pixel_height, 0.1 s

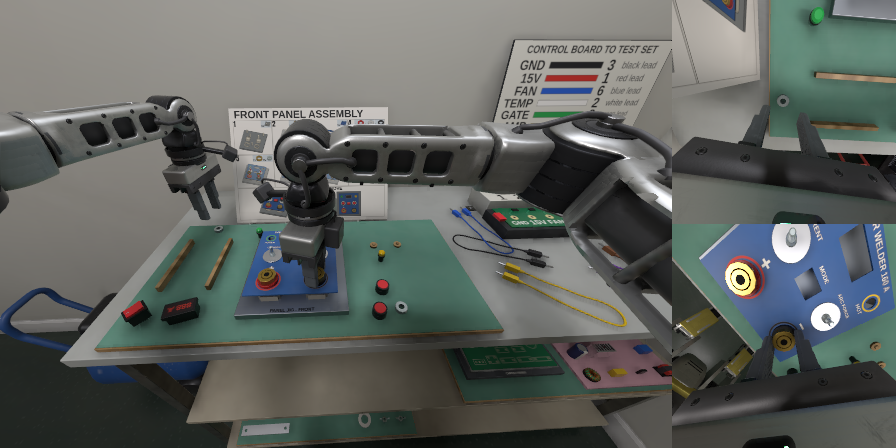R -35 298 259, 0 100 0, 26 0 96, 29. L -304 297 453, 0 100 0, -12 0 -99, 39. Base. Camera 377, 0 60 80, 100 0 0

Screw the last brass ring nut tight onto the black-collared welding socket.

R315270079500555500490 L209208080
